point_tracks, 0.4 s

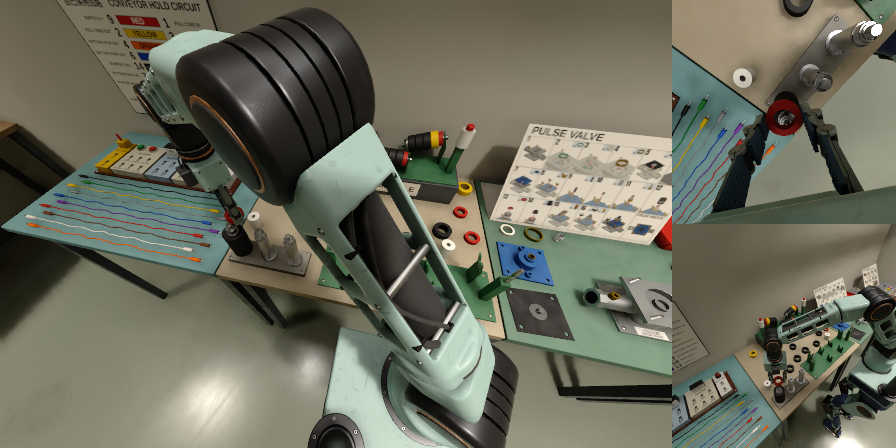R -273 -34 597, 0 59 80, 67 60 -45, 46. Base. Camera 657, 0 -59 -80
0: (210.9, 175.4, 0.501)
1: (225.5, 203.1, 0.612)
2: (237.1, 217.6, 0.582)
base: (0.000, 0.000, 0.000)

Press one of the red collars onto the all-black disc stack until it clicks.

0: (203.9, 188.4, 0.509)
1: (220.3, 214.3, 0.619)
2: (230.0, 227.1, 0.593)
